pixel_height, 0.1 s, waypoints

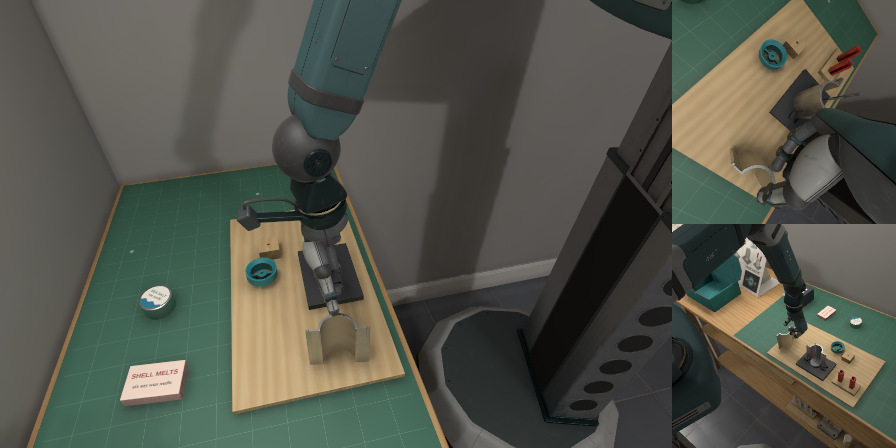R -20 454 363, 19 81 -55, -4 57 82, 14, tips 15 10 125, 20 40 114, 6 39 107. Camera 576, -2 65 76, 100 3 0

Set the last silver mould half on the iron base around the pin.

R332314080499499501501t500500500i500500500m500500500
